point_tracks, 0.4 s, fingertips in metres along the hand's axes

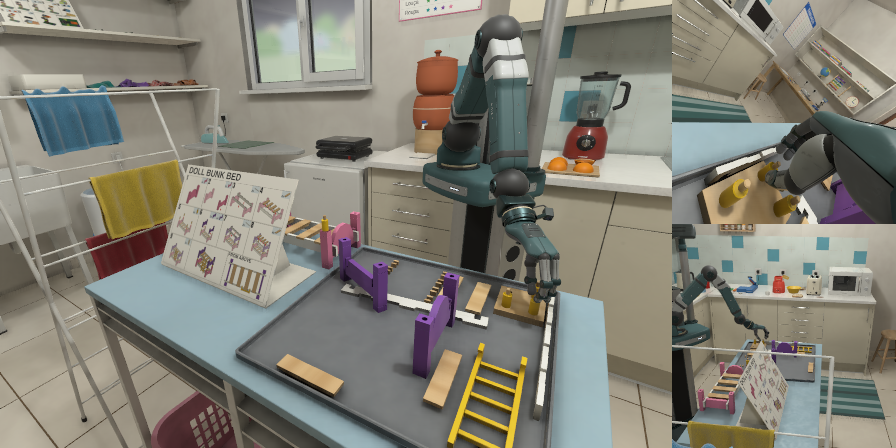R 398 134 680, 1 99 12, -4 12 -99, 28, tips 15 25 125, 21 68 125, 4 69 126. Base. Camera 462, -4 -93 -37
0: (540.6, 230.6, 0.666)
1: (530.5, 287.1, 0.704)
2: (543.6, 294.9, 0.657)
3 thumb: (0.015, 0.025, 0.125)
4 index: (0.021, 0.068, 0.125)
5 middle: (0.004, 0.069, 0.126)
base: (0.000, 0.000, 0.000)

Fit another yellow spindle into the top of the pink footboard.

0: (538.4, 242.6, 0.675)
1: (528.5, 297.7, 0.713)
2: (541.2, 306.1, 0.666)
5 middle: (0.004, 0.069, 0.125)
